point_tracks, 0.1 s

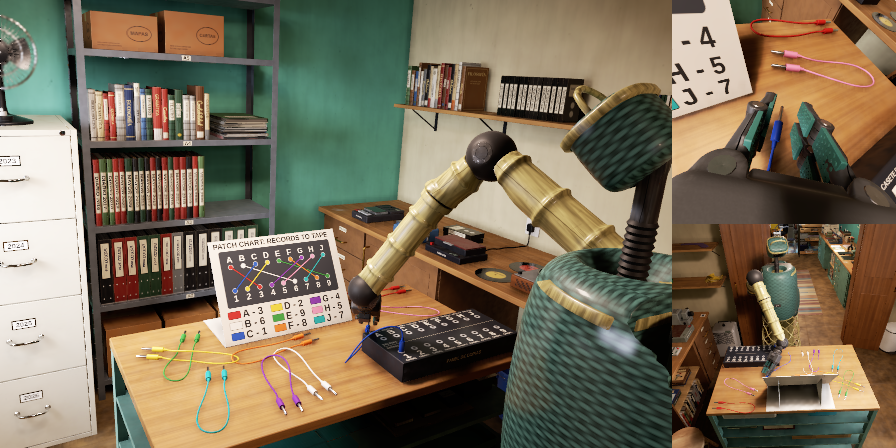R 99 276 1688, 11 43 90, 98 9 -16, 31. Camera 1575, 5 -96 -26
0: (365.4, 302.1, 1.580)
1: (359.4, 313.1, 1.692)
2: (376.0, 315.0, 1.684)

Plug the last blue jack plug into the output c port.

0: (365.1, 303.2, 1.579)
1: (359.1, 314.1, 1.691)
2: (375.7, 316.0, 1.683)
